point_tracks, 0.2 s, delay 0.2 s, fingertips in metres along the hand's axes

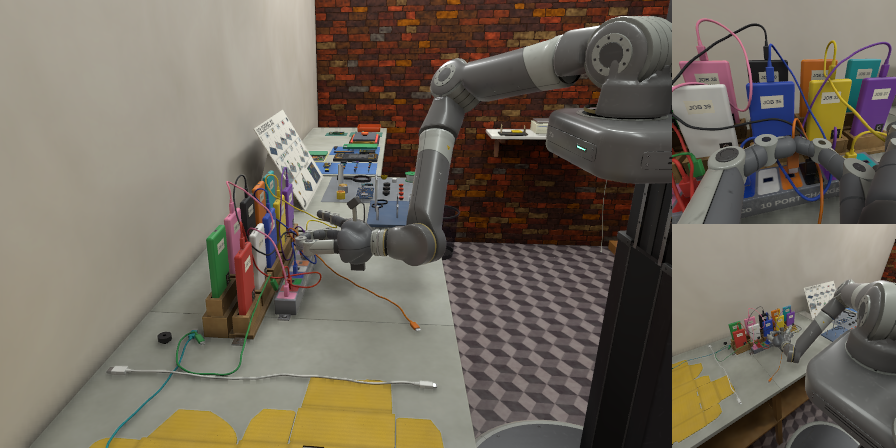R -84 38 1190, -95 -1 31, 30 -26 92, 0, tips 0 2 161, 30 126 155, 0 19 166, -30 126 156. Base. Camera 1338, -1 -94 -34
0: (348.7, 240.8, 1.154)
1: (296.4, 240.9, 1.181)
2: (299.6, 238.3, 1.200)
3 thumb: (0.000, 0.002, 0.161)
4 index: (0.030, 0.126, 0.155)
5 middle: (0.000, 0.019, 0.166)
6 ring: (-0.030, 0.126, 0.156)
base: (0.000, 0.000, 0.000)

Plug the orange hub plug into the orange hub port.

0: (348.4, 250.9, 1.158)
1: (296.3, 245.2, 1.183)
2: (299.5, 242.8, 1.201)
3 thumb: (0.000, 0.015, 0.149)
5 middle: (0.000, 0.001, 0.157)
